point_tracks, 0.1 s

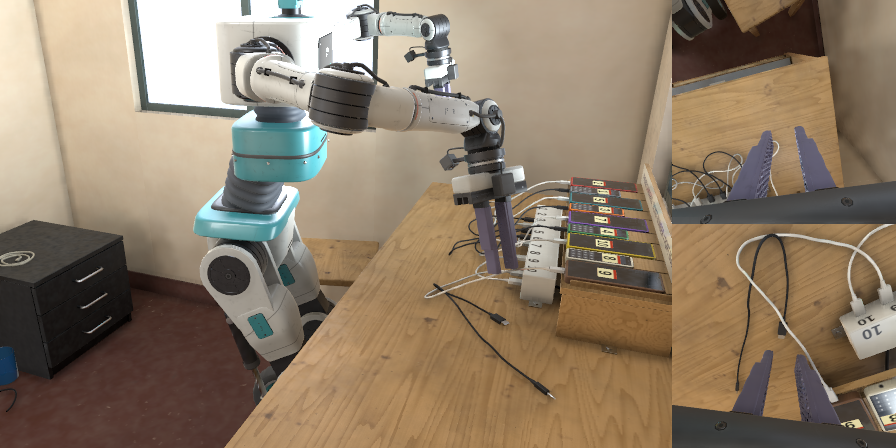R 294 71 1027, 18 98 7, 87 -19 46, 30. L 305 -275 1608, 18 92 34, 45 -39 80, 30. Base. Camera 557, 0 -93 -37
0: (490.4, 196.4, 1.019)
1: (490.9, 266.5, 1.016)
2: (511.6, 260.2, 1.039)
10: (440.4, 79.9, 1.566)
11: (448.2, 121.4, 1.628)
12: (442.9, 125.9, 1.588)
base: (0.000, 0.000, 0.000)

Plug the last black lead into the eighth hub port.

0: (487.6, 216.5, 1.029)
1: (487.2, 285.9, 1.026)
2: (508.0, 279.5, 1.049)
10: (440.5, 80.1, 1.566)
11: (448.3, 121.5, 1.628)
12: (443.0, 126.0, 1.588)
